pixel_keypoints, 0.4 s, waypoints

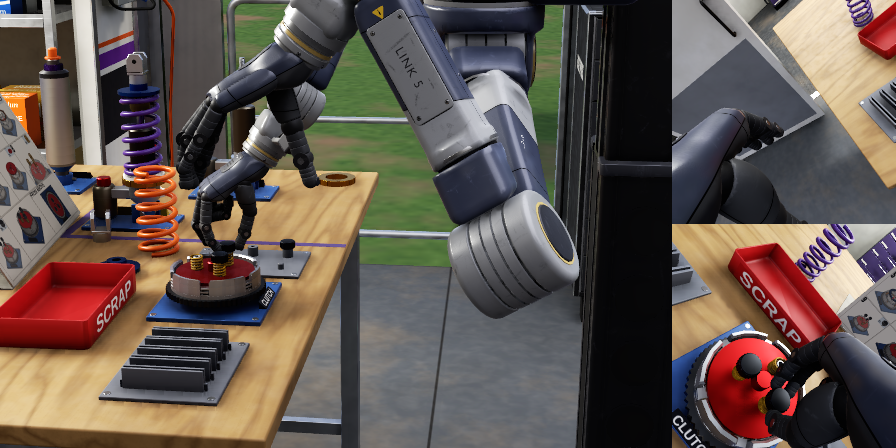R -164 28 1693, 1 95 30, -98 8 -20, 18, tips 15 31 124, 24 64 125, 6 64 125, -10 40 65, -21 39 59. L -84 -49 1121, 1 96 29, 99 3 -14, 96, tips 15 12 123, 21 -106 124, 4 -106 125, -13 -107 122, -28 -104 102. Base. Camera 603, -1 -96 -29

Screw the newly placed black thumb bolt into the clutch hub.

R388412501399526499383527502t502515495i499491498m500493497r500500498l501500497 L411247500472427500360423499 B500500500
